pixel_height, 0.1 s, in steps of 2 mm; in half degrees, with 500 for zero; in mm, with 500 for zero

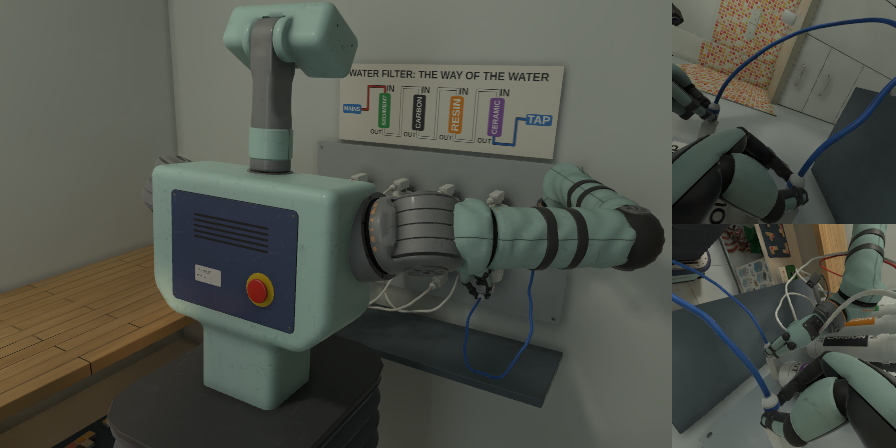R 445 398 1114, 44 86 27, -82 26 50, 3, tips 15 28 104, 14 49 105, 5 38 52. L 350 508 1171, 36 91 20, -83 21 52, 3, tips 16 -27 104, 14 -48 105, 6 -37 53. Camera 1433, 0 28 96, 100 -1 0

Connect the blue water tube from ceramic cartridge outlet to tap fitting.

R538257517493501489497t501531484i507469481m500499500 L482293462507499511497t501469484i506531481m500500500
